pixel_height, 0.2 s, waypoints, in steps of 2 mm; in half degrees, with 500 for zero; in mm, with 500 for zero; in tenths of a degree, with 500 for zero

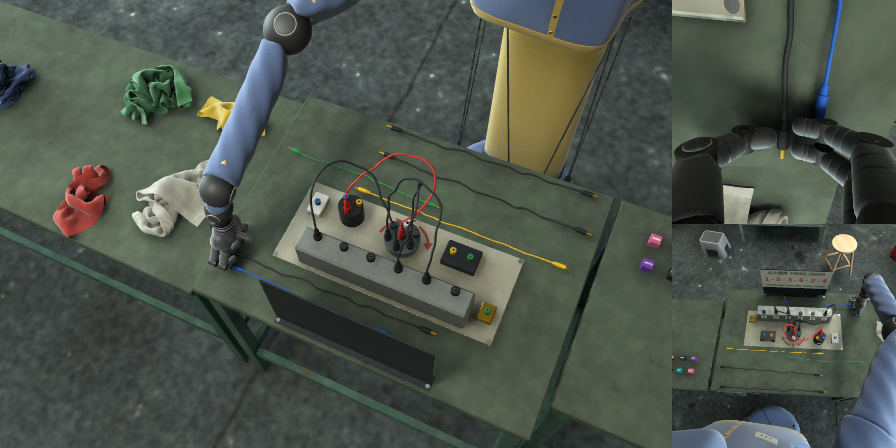R -470 1760 854, -9 100 -2, -44 -6 -90, 16, tips 0 -20 158, 15 19 160, -15 19 160. Base. Camera 2623, -8 88 47, 100 9 0

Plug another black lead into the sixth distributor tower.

R232252431500499500492t500504500i500495500m500496500 B500500500
